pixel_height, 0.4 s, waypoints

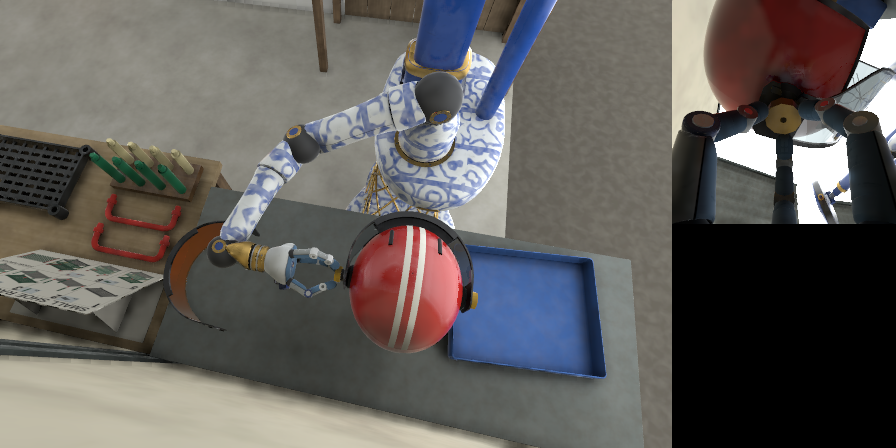R -42 805 204, 98 0 -20, 20 -13 97, 33, tips 0 -25 146, 22 11 146, -20 12 145. Base. Camera 1012, -4 93 37, 100 4 0

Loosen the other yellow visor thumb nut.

R312273245556518511511t500495500i504503500m494503501 B500500500
